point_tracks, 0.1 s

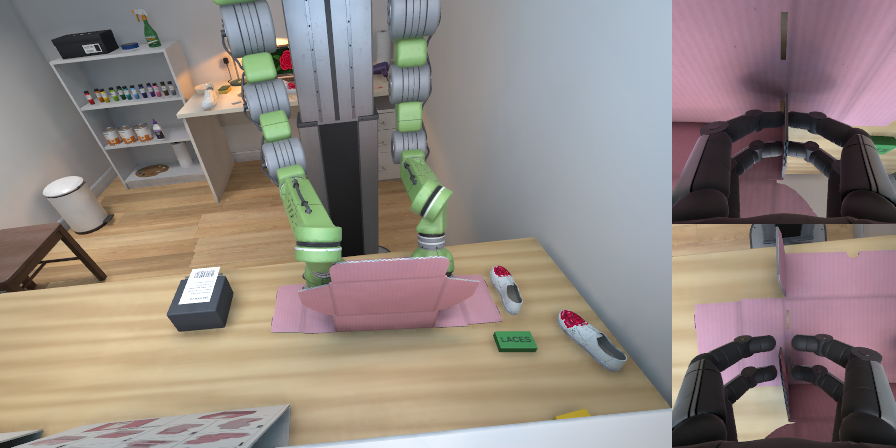R -10 155 769, 8 49 87, 100 -6 -6, 15, tips 19 -15 130, 18 15 130, -18 15 129, -18 -16 129. L 226 193 753, 8 96 25, 100 -7 -5, 0, tips 19 8 129, 18 -6 129, -18 -7 130, -18 8 130. Base. Camera 683, -9 -76 -64
0: (325.5, 269.5, 0.664)
1: (323.7, 287.8, 0.770)
2: (338.0, 287.0, 0.768)
3: (0.019, -0.015, 0.130)
4: (0.018, 0.015, 0.130)
5: (-0.018, 0.015, 0.129)
6: (-0.018, -0.016, 0.129)
10: (430.4, 257.2, 0.722)
11: (434.9, 304.5, 0.752)
12: (426.3, 304.9, 0.753)
13: (0.019, 0.008, 0.129)
14: (0.018, -0.006, 0.129)
15: (-0.018, -0.007, 0.130)
16: (-0.018, 0.008, 0.130)
base: (0.000, 0.000, 0.000)

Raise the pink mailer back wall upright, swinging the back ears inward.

0: (325.4, 270.4, 0.665)
1: (325.1, 288.2, 0.771)
2: (336.7, 287.7, 0.769)
3: (0.019, -0.012, 0.130)
4: (0.018, 0.012, 0.130)
5: (-0.018, 0.012, 0.130)
6: (-0.018, -0.012, 0.130)
10: (430.5, 258.4, 0.725)
11: (434.9, 305.3, 0.756)
12: (426.4, 305.8, 0.757)
13: (0.019, -0.001, 0.124)
14: (0.018, 0.012, 0.116)
15: (-0.018, 0.013, 0.115)
16: (-0.018, -0.014, 0.114)
